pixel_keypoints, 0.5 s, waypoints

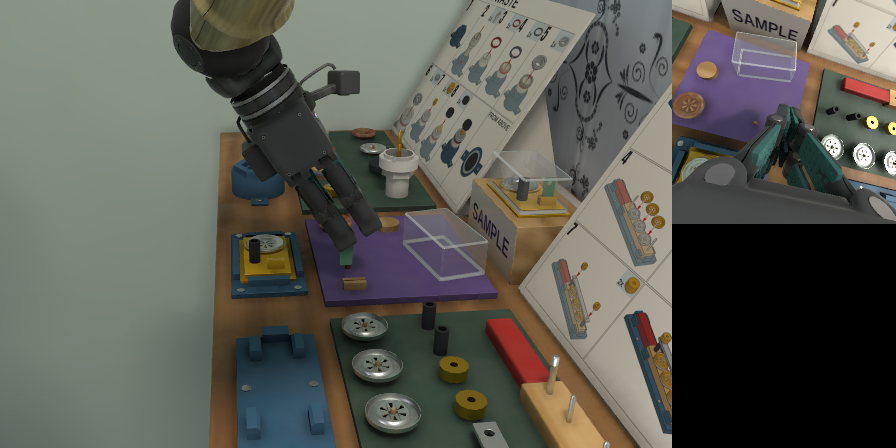R 17 0 714, 51 75 42, 14 41 -90, 0. Camera 369, 2 -91 -41

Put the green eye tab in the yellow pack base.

R400328533449471535451485530
